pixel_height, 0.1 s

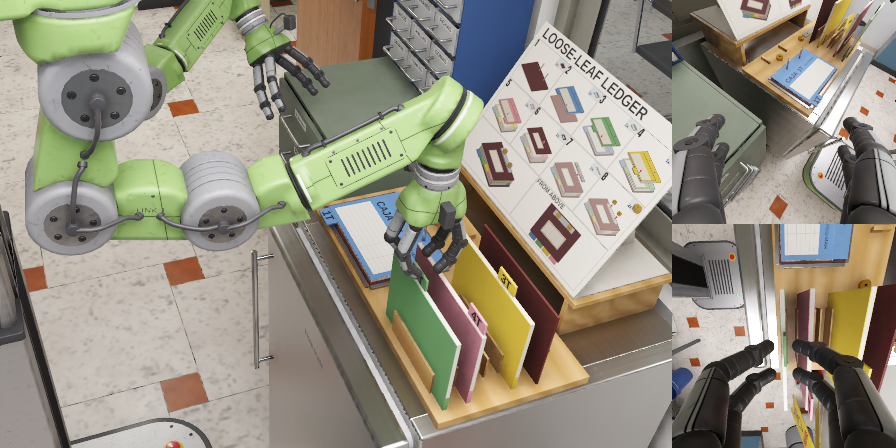R 166 803 866, 0 100 0, 93 0 36, 19, tips 19 -18 146, 18 17 146, -18 17 147, -18 -17 147. L -34 842 1360, 55 69 -47, -54 -12 -83, 126, tips 18 74 147, 18 -74 147, -18 -74 147, -18 74 147. Base. Camera 1015, 3 65 76, 100 -5 0

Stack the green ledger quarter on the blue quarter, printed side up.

R420269192500500500492t500503500i500496499m500496499r500504499 L296096173 B500500500
